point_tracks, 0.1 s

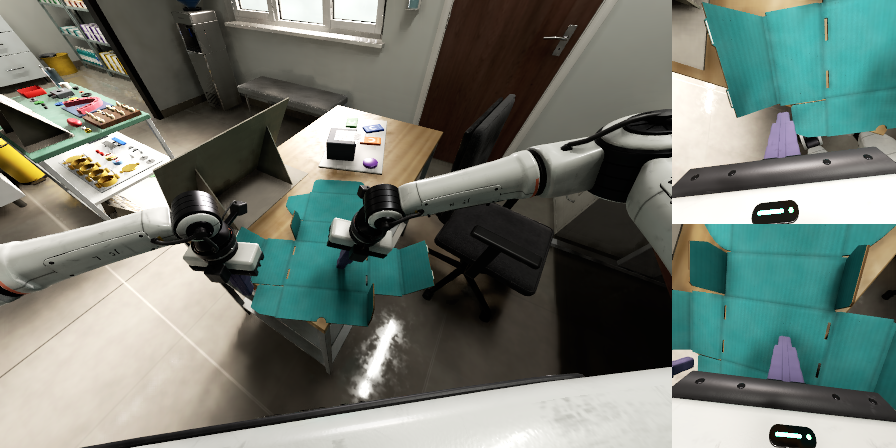R 15 102 589, -25 51 82, 96 23 15, 0. L -213 156 539, 0 65 76, 100 7 -6, 0. Base. Head -7 50. Camera 1332, 0 -65 -76
0: (355.4, 242.0, 0.490)
1: (336.9, 261.2, 0.587)
2: (344.2, 262.8, 0.590)
10: (228.5, 262.0, 0.447)
11: (250.4, 288.2, 0.538)
12: (242.3, 287.4, 0.539)
base: (0.000, 0.000, 0.000)
head: (-0.121, 0.869)

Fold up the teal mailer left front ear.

0: (355.3, 244.0, 0.496)
1: (337.1, 262.8, 0.593)
2: (344.4, 264.3, 0.596)
10: (232.4, 264.4, 0.454)
11: (253.5, 289.7, 0.545)
12: (245.5, 289.0, 0.546)
